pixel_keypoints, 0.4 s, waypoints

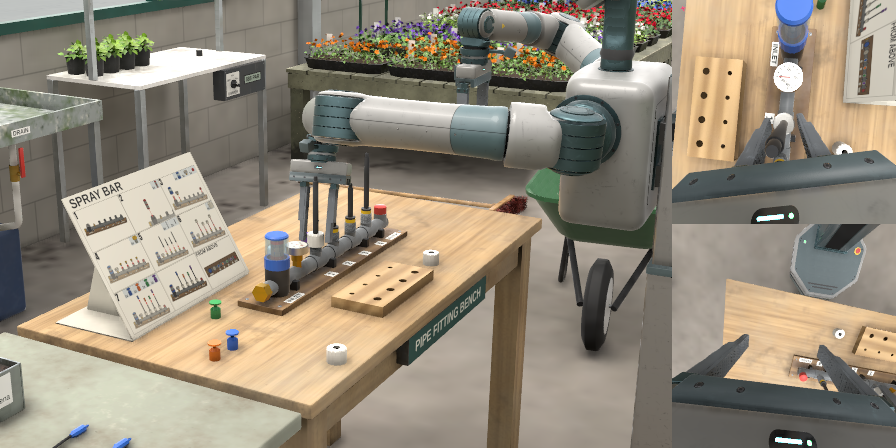R 327 -224 2555, 0 95 31, -44 27 -86, 128. L -45 27 2336, -8 100 3, -96 -8 25, 48. Base. Camera 842, 0 -95 -31

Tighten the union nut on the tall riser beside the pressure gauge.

R636287500643352500623370500 L467437497467522487490512513 B500500500
